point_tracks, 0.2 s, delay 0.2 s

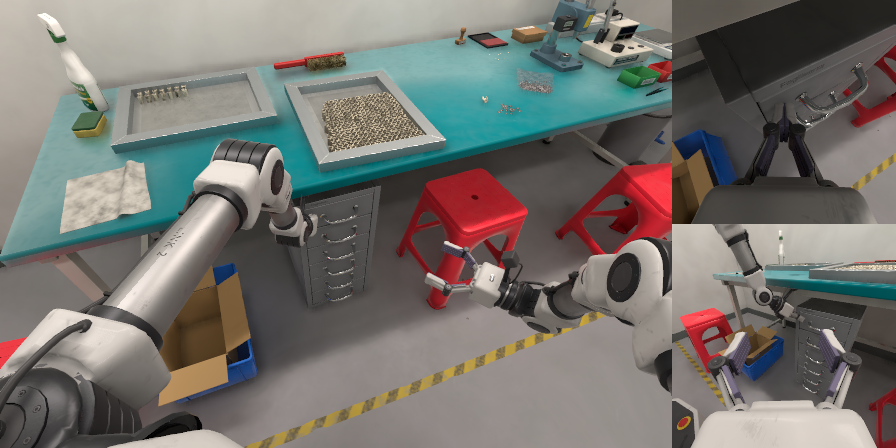R 216 80 729, -85 -40 36, 53 -63 57, 86. L -73 -16 1033, 16 -16 97, 98 15 -13, 0. Camera 1327, 0 -67 -74
0: (492.0, 286.3, 0.686)
1: (426.1, 278.2, 0.699)
2: (444.3, 244.1, 0.759)
10: (300.8, 224.4, 0.916)
11: (314.1, 218.3, 1.032)
12: (307.8, 217.4, 1.034)

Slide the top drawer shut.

0: (491.4, 285.8, 0.688)
1: (425.6, 277.8, 0.701)
2: (443.7, 243.8, 0.761)
10: (300.5, 222.7, 0.920)
11: (313.6, 216.5, 1.036)
12: (307.2, 215.6, 1.038)
